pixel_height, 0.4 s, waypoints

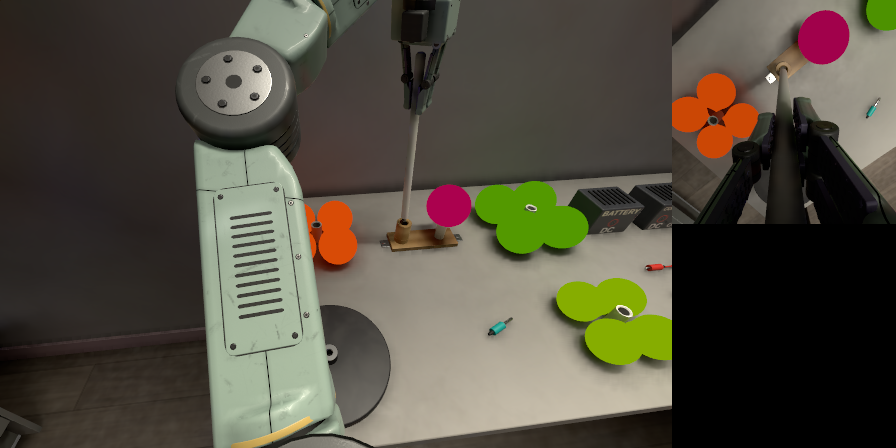R 140 195 541, 9 99 5, 84 -5 -54, 14. Base. Head -6 42. Camera 565, 0 67 74, 100 0 0

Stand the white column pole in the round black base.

R391098401498455483495 B500500500
